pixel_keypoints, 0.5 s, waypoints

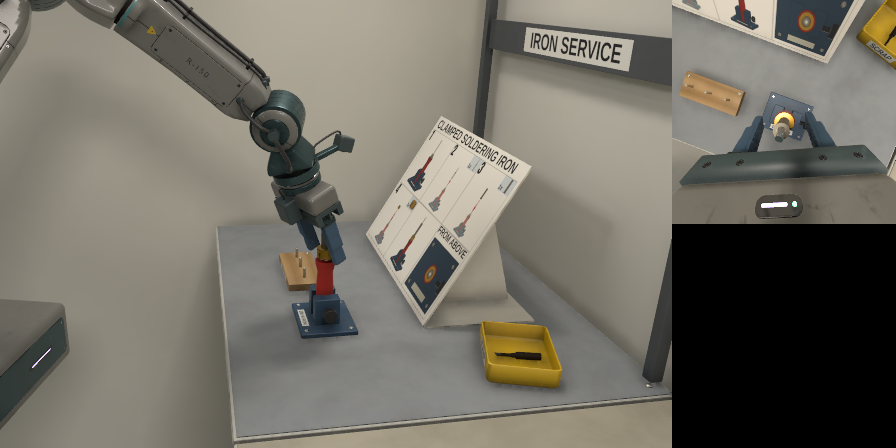R -18 38 1020, 28 80 53, 59 29 -75, 60. Camera 504, 3 -94 -33

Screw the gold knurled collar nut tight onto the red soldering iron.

R463336462
